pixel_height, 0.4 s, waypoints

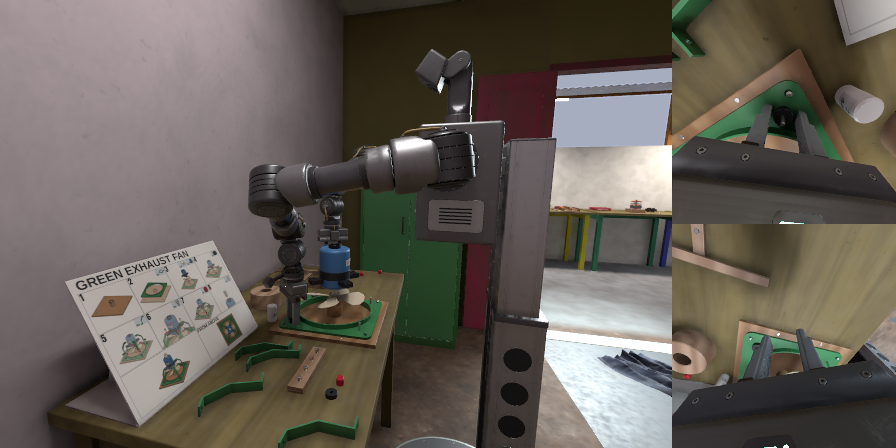R -11 317 1238, 2 100 -8, 97 0 26, 34. L -130 428 939, 0 100 0, -49 0 87, 34. Base. Camera 459, 0 14 99, 100 0 0

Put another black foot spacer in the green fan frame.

R332258141 L292313046500500500505 B500500500
